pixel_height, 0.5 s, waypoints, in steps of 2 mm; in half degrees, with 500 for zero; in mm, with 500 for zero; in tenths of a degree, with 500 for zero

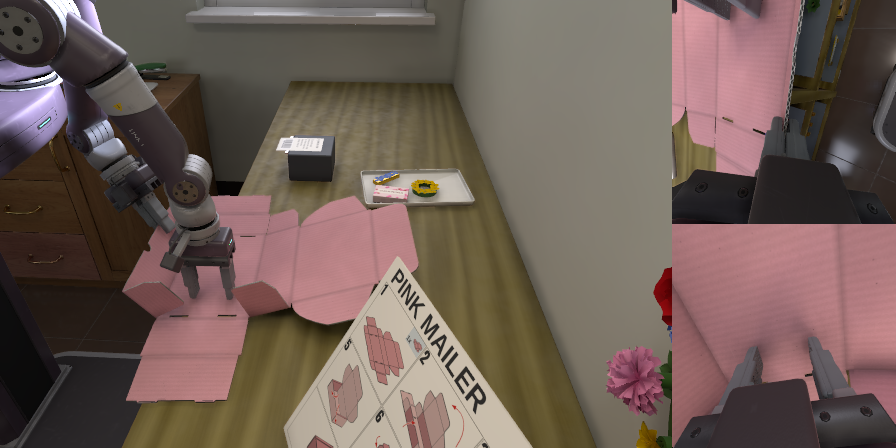R -225 581 638, 1 100 0, 100 -1 -6, 55. L -349 551 790, 53 81 -23, -83 56 5, 6. Base. Camera 1383, 0 57 82, 100 1 0

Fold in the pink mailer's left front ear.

R212292396499501500500 L164227416500504501494 B500500500
